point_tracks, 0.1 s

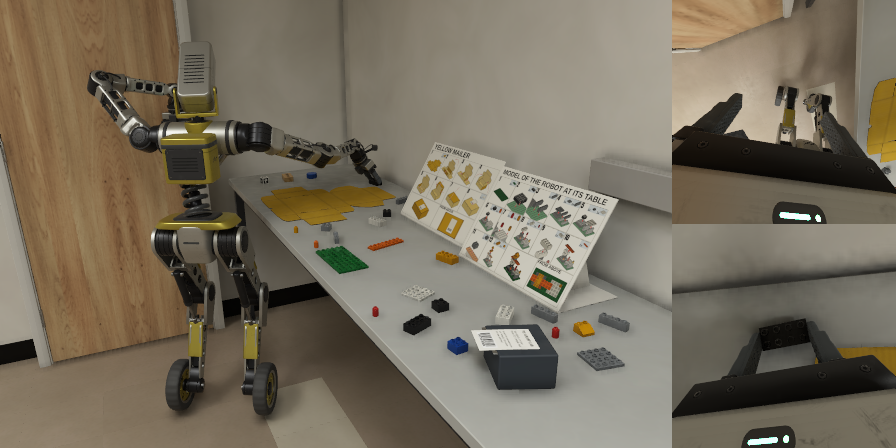R 180 -207 2568, 52 66 53, 51 25 -82, 62. L -669 -359 2360, 4 95 32, 99 0 -14, 110. Base. Camera 644, -4 -95 -32
0: (360.7, 160.0, 2.504)
1: (368.6, 177.1, 2.601)
2: (378.7, 180.4, 2.534)
10: (175.2, 111.1, 2.322)
11: (193.4, 139.2, 2.351)
12: (164.6, 139.7, 2.369)
base: (0.000, 0.000, 0.000)

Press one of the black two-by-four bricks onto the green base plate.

0: (360.8, 160.2, 2.504)
1: (369.3, 177.5, 2.597)
2: (378.1, 180.4, 2.538)
10: (175.2, 111.1, 2.322)
11: (193.4, 139.1, 2.351)
12: (164.6, 139.6, 2.369)
